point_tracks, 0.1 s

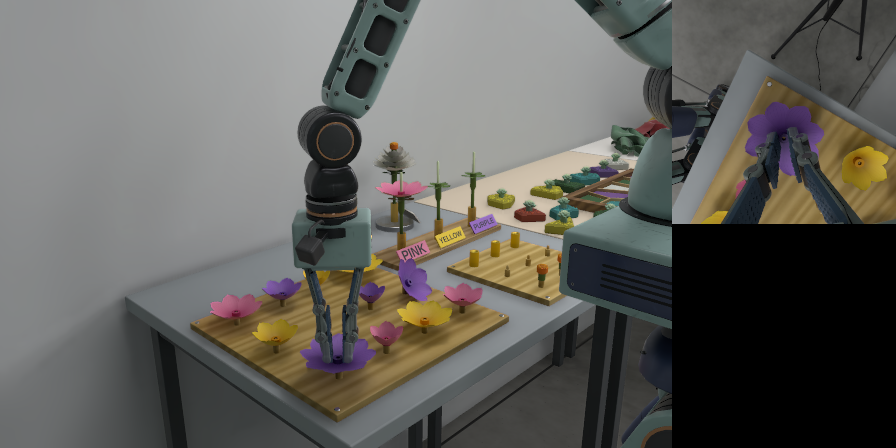R 2 161 856, 4 95 32, -100 2 6, 13. Base. Camera 475, -4 -95 -32
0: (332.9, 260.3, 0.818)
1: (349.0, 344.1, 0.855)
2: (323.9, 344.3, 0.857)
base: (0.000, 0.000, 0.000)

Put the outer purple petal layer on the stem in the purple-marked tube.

0: (332.5, 252.9, 0.814)
1: (347.3, 337.4, 0.852)
2: (325.1, 337.6, 0.854)
